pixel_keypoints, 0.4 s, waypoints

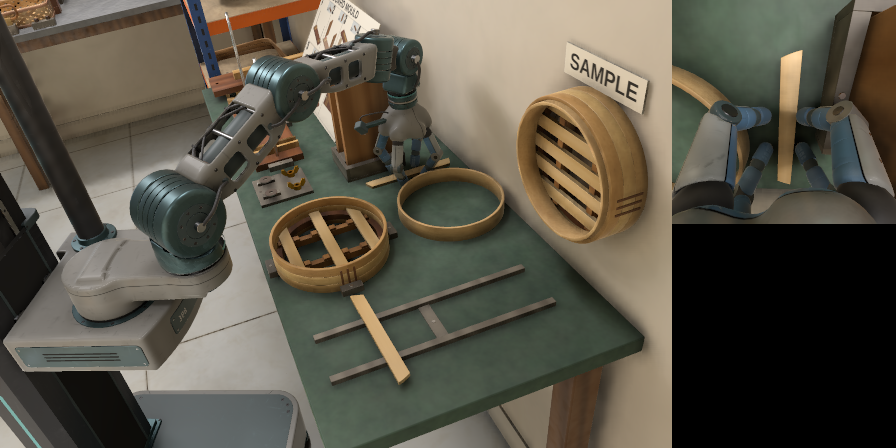R 160 -120 1301, 15 79 60, 42 -60 69, 52, tips 0 -35 158, 34 0 157, 0 36 158, -35 0 157. Base. Camera 720, -15 -79 -59

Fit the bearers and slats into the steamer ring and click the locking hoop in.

R567345502567428506575408497t500509500i491500500m500490500r509500500 B501500500
